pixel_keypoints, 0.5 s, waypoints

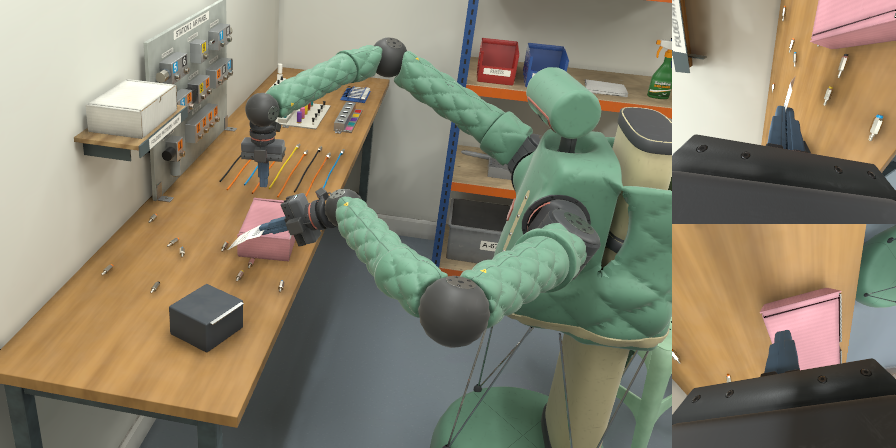R -199 -116 2040, -3 88 47, 99 7 -8, 0. L -166 11 1750, -89 22 40, 36 87 32, 0. Base. Camera 990, 6 -88 -46

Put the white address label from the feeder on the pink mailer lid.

R427375501422436501432436500 L487440607446465595443456595 B500500500
